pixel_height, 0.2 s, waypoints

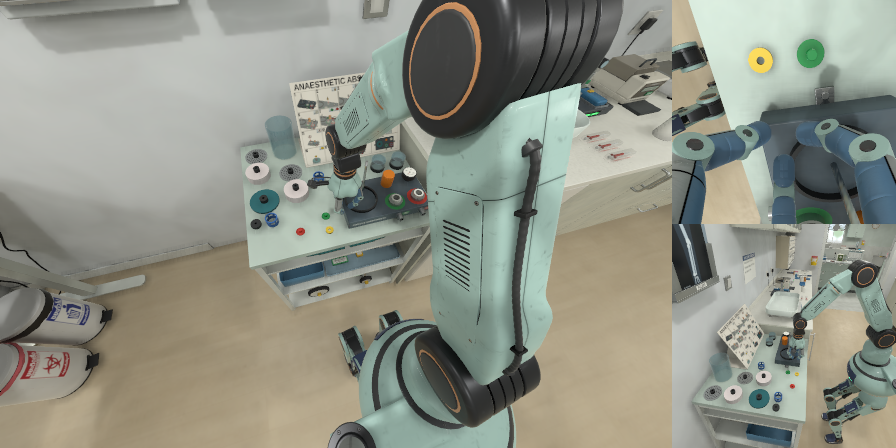R 25 580 419, 1 100 -1, 39 0 92, 23, tips 0 -20 146, 17 10 146, -17 10 147. Base. Head -20 59. Camera 681, 0 86 52, 100 0 0

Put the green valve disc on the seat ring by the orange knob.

R329204084500503501501t500500500i500500500m500500500
